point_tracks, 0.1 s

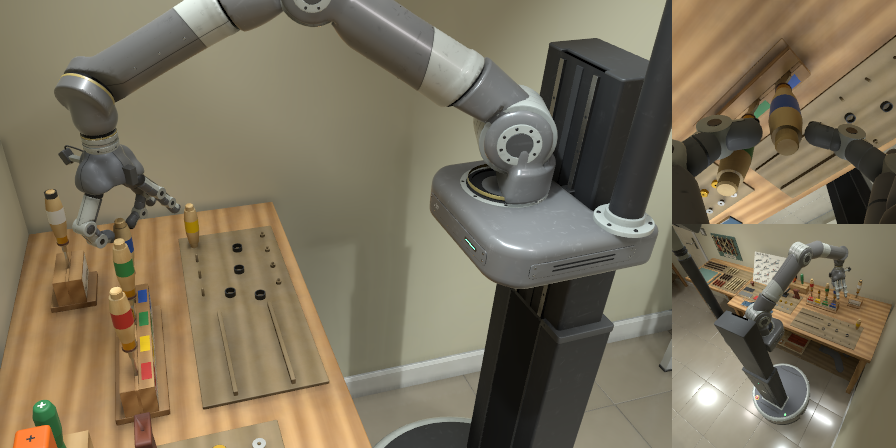R -396 16 1168, 0 84 55, 48 -48 73, 35, tips 0 -30 157, 30 111 167, 0 28 160, -30 113 166. Base. Camera 1721, 1 -84 -54
0: (107.2, 174.4, 1.102)
1: (108.7, 239.1, 1.148)
2: (130.6, 224.4, 1.188)
3: (0.000, -0.030, 0.157)
4: (0.030, 0.111, 0.167)
5: (0.000, 0.028, 0.160)
6: (-0.030, 0.113, 0.166)
base: (0.000, 0.000, 0.000)

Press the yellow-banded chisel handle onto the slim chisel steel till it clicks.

0: (107.0, 173.9, 1.102)
1: (108.7, 238.5, 1.148)
2: (130.2, 224.0, 1.187)
3: (0.000, -0.030, 0.158)
4: (0.030, 0.123, 0.159)
6: (-0.030, 0.123, 0.157)
